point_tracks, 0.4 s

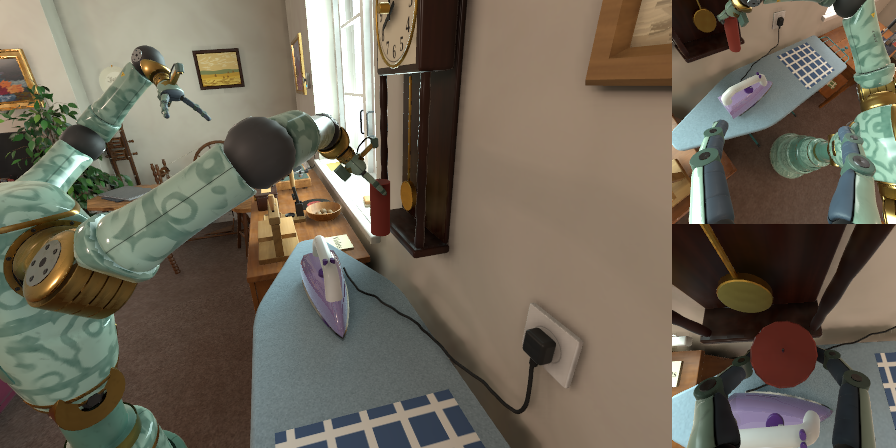R 93 -76 699, 69 59 41, 21 38 -90, 37, tips 0 -24 96, 0 24 97. L -321 -234 707, 60 77 -19, -53 21 -82, 83, tips 0 50 96, 0 -49 97. Camera 1385, -7 -91 -40
0: (339.7, 149.1, 0.650)
1: (374.0, 183.8, 0.725)
2: (382.8, 191.3, 0.673)
3: (0.000, -0.024, 0.096)
4: (0.000, 0.024, 0.097)
10: (159.3, 77.0, 0.730)
11: (164.0, 113.4, 0.664)
12: (207.2, 116.5, 0.749)
13: (0.000, 0.050, 0.096)
14: (0.000, -0.049, 0.097)

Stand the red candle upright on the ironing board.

0: (334.6, 153.1, 0.624)
1: (371.6, 189.6, 0.693)
2: (378.3, 195.7, 0.654)
3: (0.000, -0.002, 0.089)
4: (0.000, -0.007, 0.084)
10: (159.2, 77.0, 0.730)
11: (163.9, 113.4, 0.664)
12: (207.1, 116.5, 0.749)
